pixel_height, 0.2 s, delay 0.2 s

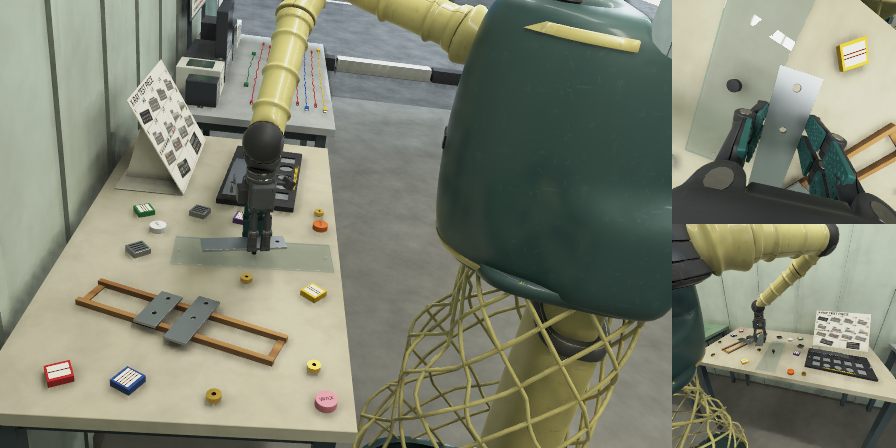R -86 724 1211, 0 100 0, 28 0 -96, 50. Base. Camera 835, 6 48 87, 99 -13 0

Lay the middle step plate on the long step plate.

R250214112500551500488 B500500500
